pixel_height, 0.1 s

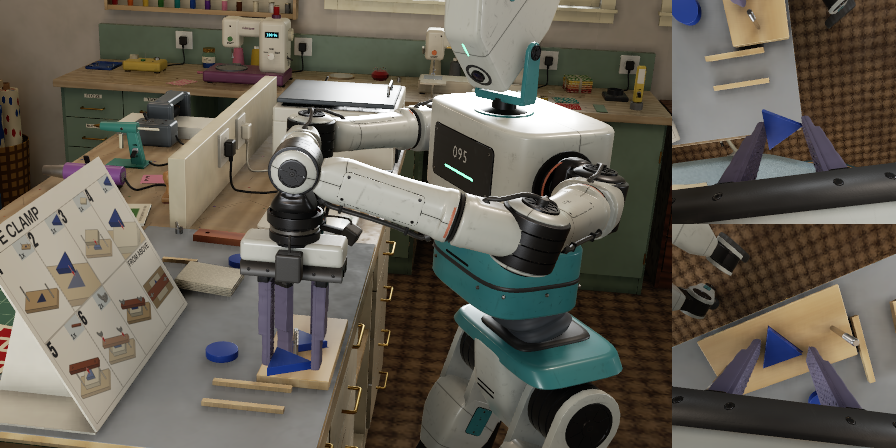R -33 670 1325, 1 100 0, -62 0 -78, 69. L -39 575 1084, 0 100 -1, 99 0 -14, 53. Base. Camera 732, 1 34 94, 100 -3 0

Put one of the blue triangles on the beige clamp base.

R301332070500500500500 L291355158500500500494
